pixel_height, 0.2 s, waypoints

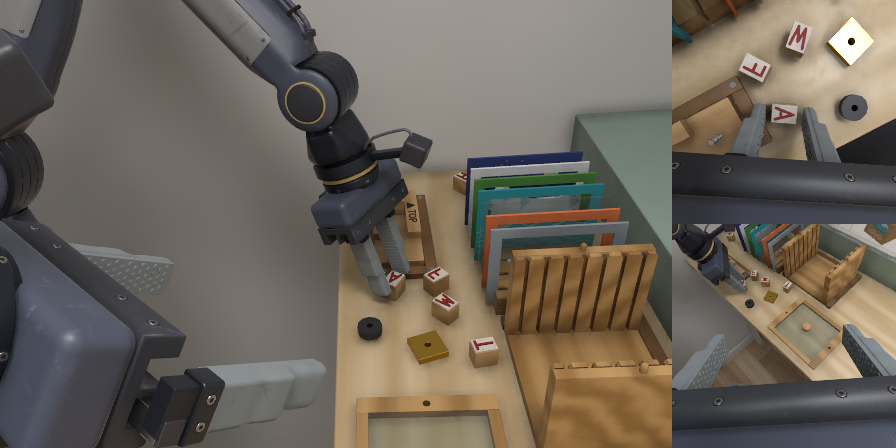R -79 219 234, 51 62 59, 74 4 -67, 110. L 25 460 557, 28 94 -19, -56 0 -83, 34. Camera 488, -4 57 82, 100 8 0

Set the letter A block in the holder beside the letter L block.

R214323269 L389273028500500500466
